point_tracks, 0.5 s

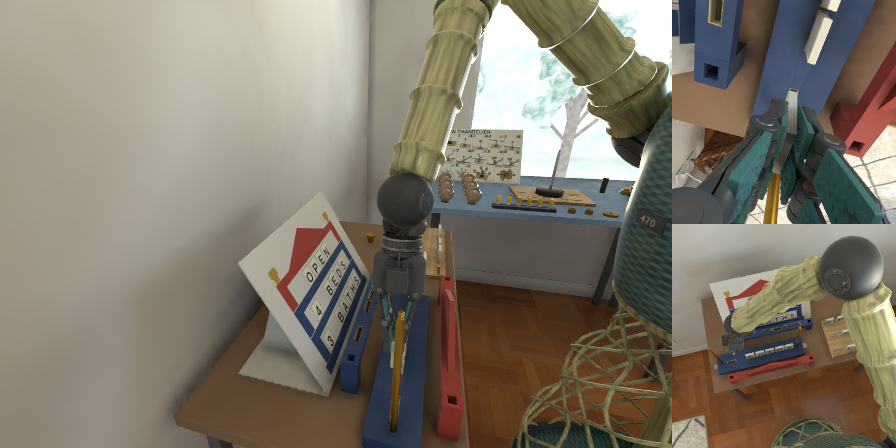R 100 189 538, -3 99 16, 96 8 -27, 7. Camera 515, -2 -92 -39
0: (399.0, 266.7, 0.519)
1: (386.2, 334.0, 0.541)
2: (402.4, 336.8, 0.534)

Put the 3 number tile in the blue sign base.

0: (402.2, 308.6, 0.511)
1: (390.9, 375.8, 0.532)
2: (403.3, 378.4, 0.526)
